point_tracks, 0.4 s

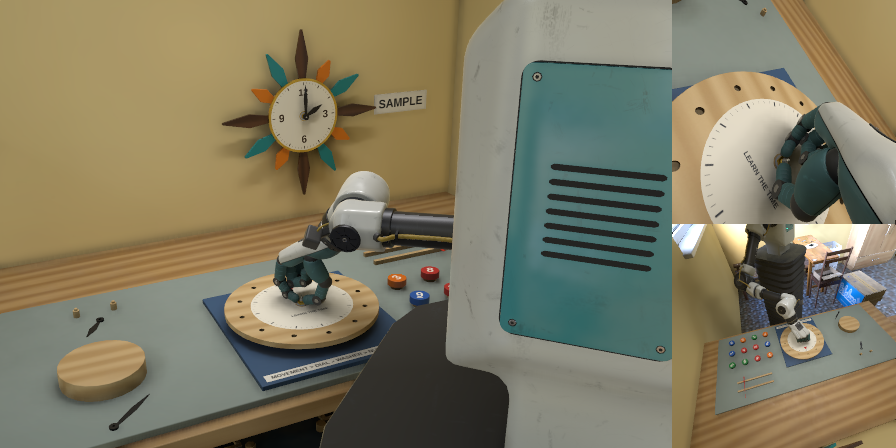R -56 130 1166, 0 93 38, -83 -21 51, 1, tips 15 34 107, 19 57 109, 7 44 63, -10 41 56, -22 41 51. Base. Camera 590, 0 -93 -37
0: (298.9, 235.2, 1.121)
1: (305.6, 304.8, 1.160)
2: (295.1, 301.4, 1.171)
3: (0.015, 0.034, 0.107)
4: (0.019, 0.057, 0.109)
5: (0.007, 0.044, 0.063)
6: (-0.010, 0.041, 0.056)
7: (-0.022, 0.041, 0.051)
base: (0.000, 0.000, 0.000)

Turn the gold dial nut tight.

0: (300.7, 237.2, 1.122)
1: (304.6, 307.8, 1.158)
2: (300.3, 302.4, 1.175)
3: (0.021, 0.056, 0.092)
4: (0.023, 0.035, 0.093)
5: (0.007, 0.045, 0.062)
6: (-0.010, 0.043, 0.055)
7: (-0.022, 0.042, 0.051)
